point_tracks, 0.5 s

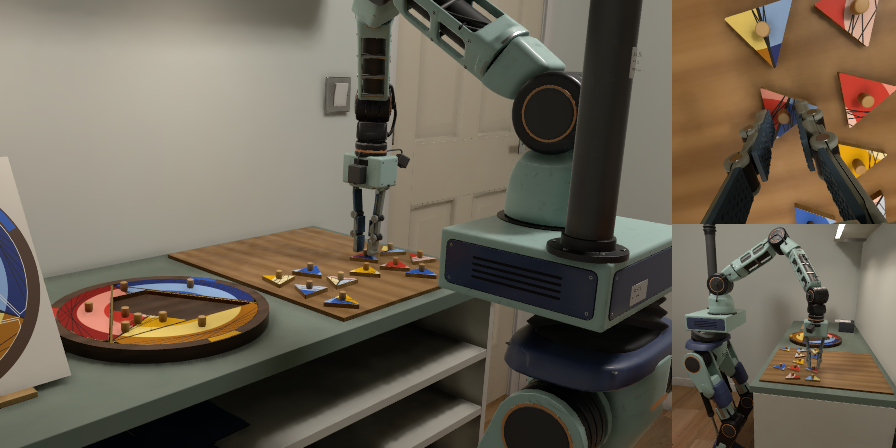R 61 39 1490, -4 97 22, 76 18 -63, 24. Base. Camera 410, 4 -97 -22
0: (368.1, 184.1, 1.463)
1: (356.8, 239.9, 1.504)
2: (373.4, 244.0, 1.476)
base: (0.000, 0.000, 0.000)

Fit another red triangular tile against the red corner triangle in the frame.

0: (368.2, 186.4, 1.464)
1: (359.9, 242.8, 1.500)
2: (370.1, 245.4, 1.483)
